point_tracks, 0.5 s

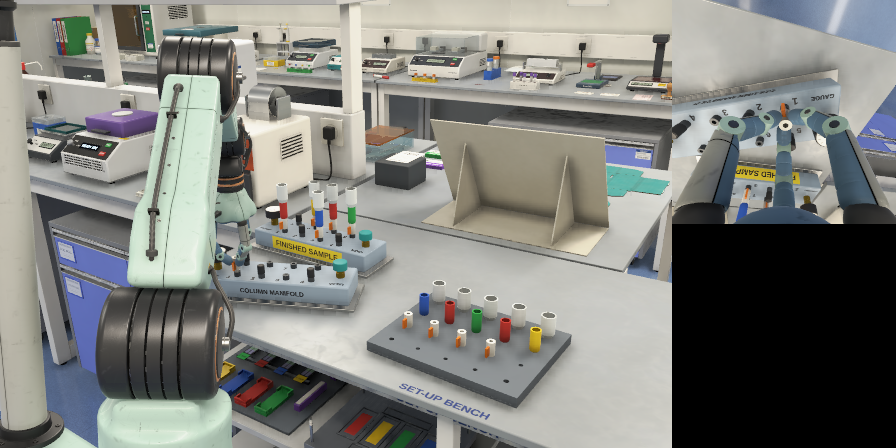R -202 69 1331, 3 93 38, -60 -28 75, 9, tips 0 -11 145, 12 7 146, -10 6 145. Base. Camera 635, -4 -93 -37
0: (229.9, 201.3, 1.285)
1: (238.8, 259.3, 1.320)
2: (231.9, 254.7, 1.341)
3: (0.000, -0.011, 0.145)
4: (0.012, 0.007, 0.146)
5: (-0.010, 0.006, 0.145)
base: (0.000, 0.000, 0.000)

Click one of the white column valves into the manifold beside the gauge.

0: (230.6, 208.7, 1.292)
1: (238.5, 265.5, 1.329)
2: (233.6, 262.3, 1.344)
3: (0.001, -0.002, 0.141)
4: (-0.003, -0.001, 0.137)
5: (0.003, 0.001, 0.139)
